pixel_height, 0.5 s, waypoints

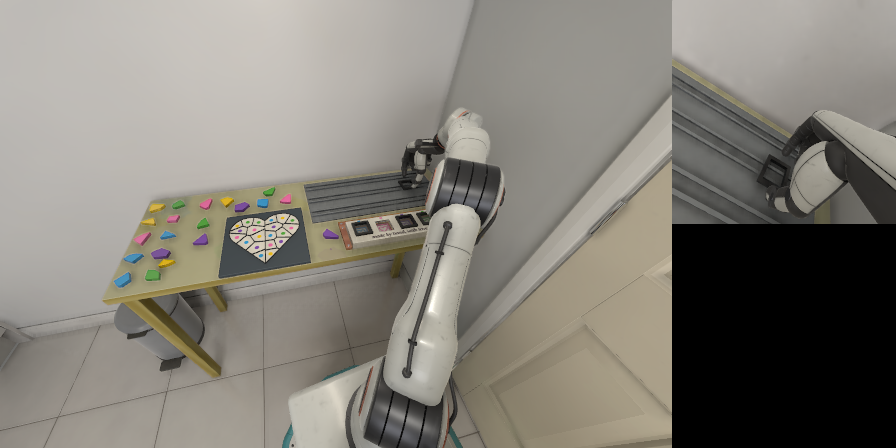R 287 551 829, -9 100 -1, -22 -1 97, 39, tips 22 25 176, 21 108 178, 9 62 105, -14 57 94, -30 55 84. Base. Camera 603, 0 70 72, 100 0 0

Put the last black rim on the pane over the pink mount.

R408180037500500500499t500500500i500500500m500500500r500500499l500500500 B500500500
